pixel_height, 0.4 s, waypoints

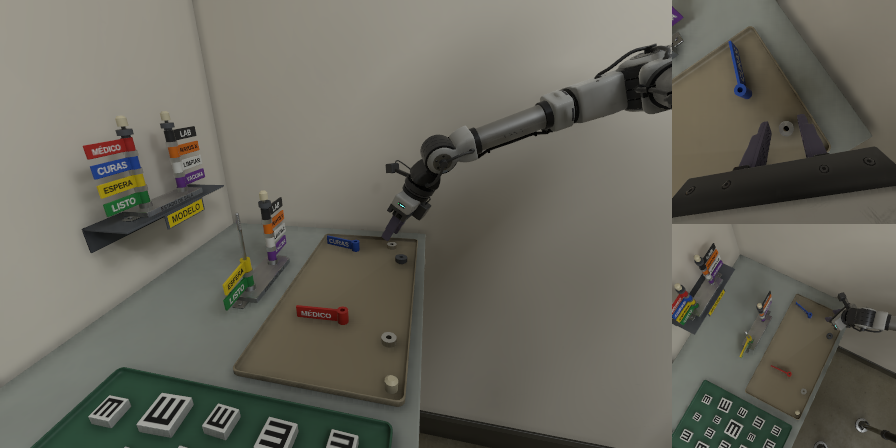R 121 333 741, -38 88 27, 58 0 82, 38. Camera 381, -2 38 92, 100 5 0

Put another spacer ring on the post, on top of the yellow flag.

R391240023
